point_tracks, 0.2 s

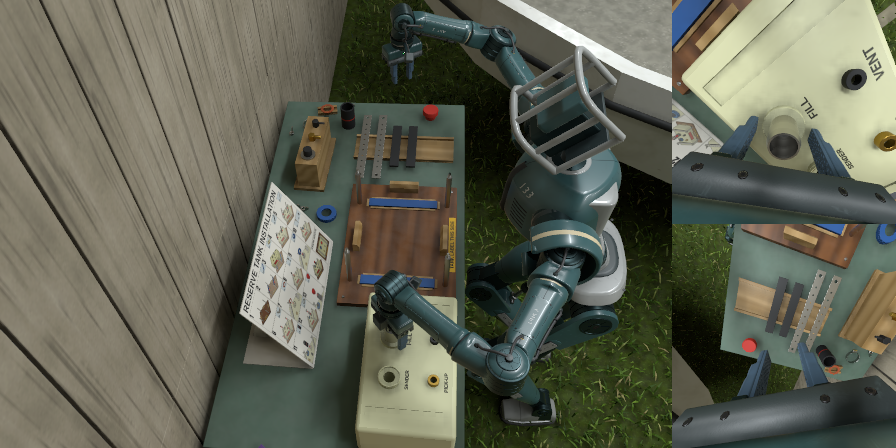R 201 -449 2017, 7 62 78, -92 35 -19, 39. L 139 271 1636, 8 62 78, 54 63 -56, 69. Base. Camera 1593, -8 -62 -78
0: (401.0, 42.9, 1.923)
1: (409.4, 72.8, 2.022)
2: (392.2, 78.7, 2.011)
10: (390.8, 307.3, 1.542)
11: (402.0, 345.8, 1.611)
12: (381.0, 319.6, 1.661)
base: (0.000, 0.000, 0.000)

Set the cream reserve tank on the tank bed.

0: (401.0, 42.9, 1.923)
1: (409.5, 72.8, 2.023)
2: (392.1, 78.8, 2.011)
10: (390.8, 307.2, 1.542)
11: (397.5, 340.2, 1.621)
12: (385.3, 325.0, 1.650)
